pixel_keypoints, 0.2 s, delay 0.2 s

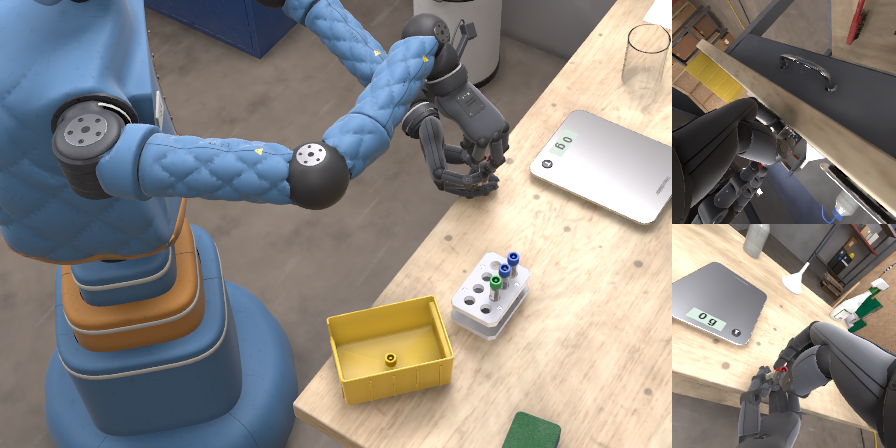R 232 -108 1762, 9 63 78, 67 54 -51, 6, tips 18 36 122, 24 57 124, 6 59 125, -14 43 56. L 251 -76 1801, 94 24 -24, 30 -91 27, 0, tips 26 -49 119, 25 -58 122, 6 -30 78, -13 -46 116. Camera 1409, -7 -62 -78

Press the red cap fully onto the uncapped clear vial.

R646318501639393501649402502t502525489i499486495m500481490r500500500 L584403500656417501653438500t501484491i499510496m500496511r501509495
